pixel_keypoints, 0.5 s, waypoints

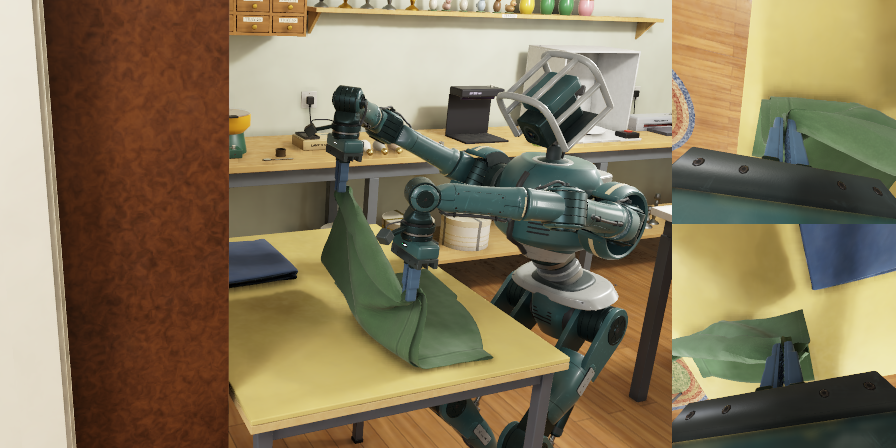R 11 -90 1766, -9 95 29, -39 -30 87, 4. L 148 142 1492, -9 95 29, -39 -30 87, 5. Base. Camera 1554, 5 -95 -32

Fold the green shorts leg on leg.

R508369500505445498500440502 L579519501569600498573605502 B432515500
